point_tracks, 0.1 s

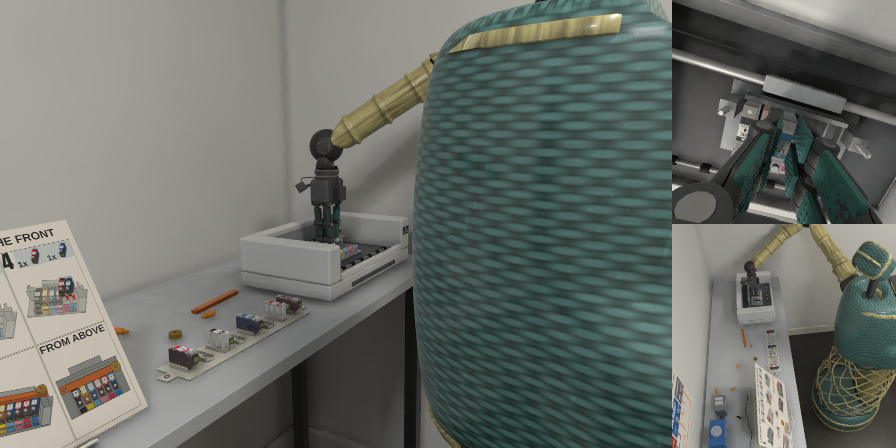R -22 28 1427, 1 98 19, 52 -17 84, 14. Base. Camera 409, -2 -98 -20
0: (326.0, 188.2, 1.403)
1: (323.1, 234.8, 1.412)
2: (329.9, 232.4, 1.441)
base: (0.000, 0.000, 0.000)

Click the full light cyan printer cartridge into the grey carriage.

0: (326.2, 189.9, 1.404)
1: (324.8, 236.0, 1.418)
2: (328.8, 234.6, 1.435)
